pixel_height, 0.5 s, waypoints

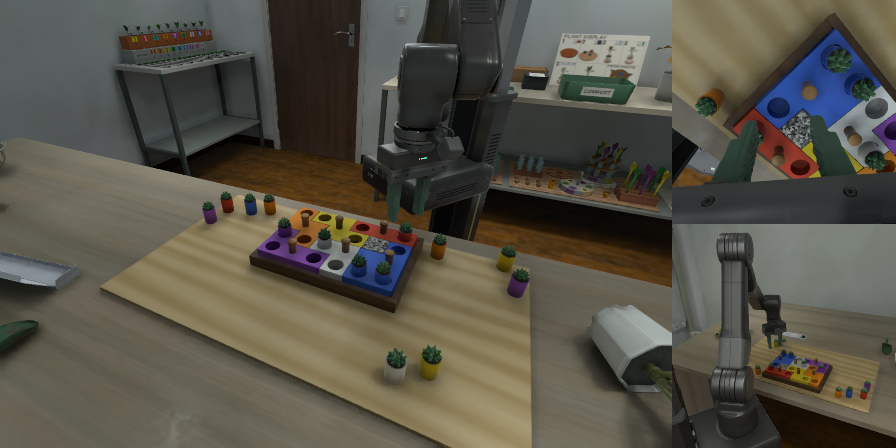R 124 306 516, 0 100 0, -90 0 -43, 43. Base. Camera 454, 0 54 84, 100 0 0

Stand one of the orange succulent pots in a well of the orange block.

R443217105501490500500 B500500500
